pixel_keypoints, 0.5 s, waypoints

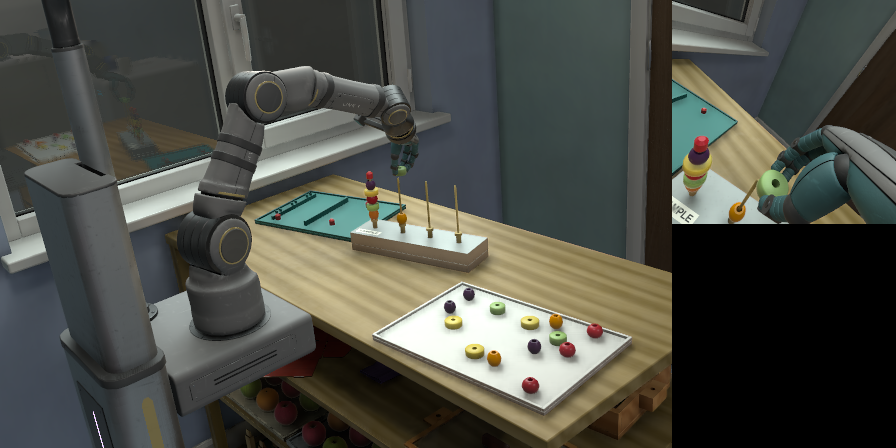R 145 -125 1717, -12 83 54, 63 -36 69, 22, tips 13 21 104, 20 56 105, 6 55 105. Base. Camera 746, -12 -92 -37

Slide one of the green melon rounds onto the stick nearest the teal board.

R570346512557420515563414508t501509498i499496499m500494498 B500499500
